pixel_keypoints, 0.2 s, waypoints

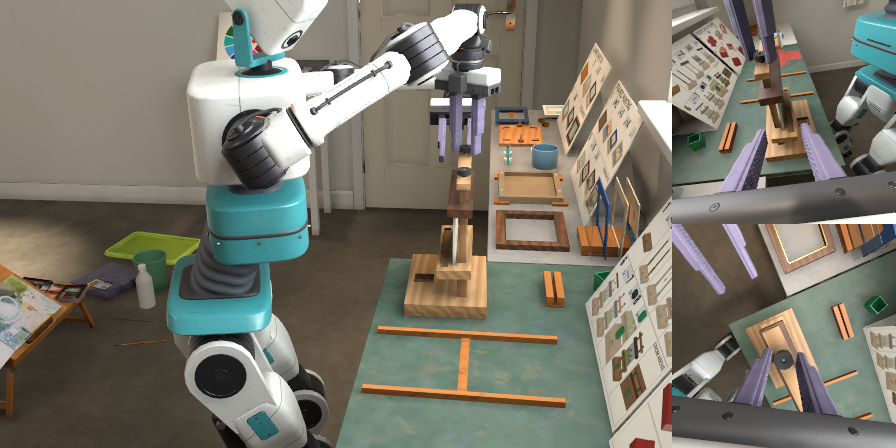R 271 -161 1637, 5 92 39, 74 23 -63, 36. L 273 -156 1796, -12 79 -59, -98 -2 17, 50. Base. Camera 796, -4 -92 -38

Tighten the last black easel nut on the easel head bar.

R629299500615383494641385506 L619341500602396500633397500 B500500500
